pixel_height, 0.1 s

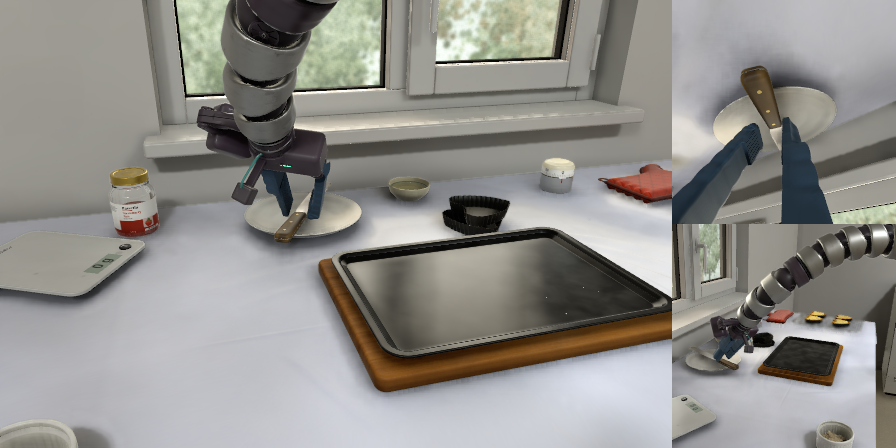R -79 319 834, 6 78 63, -97 -9 20, 32. Camera 370, 0 39 92, 100 1 0

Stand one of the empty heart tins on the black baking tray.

R301183087500505500500
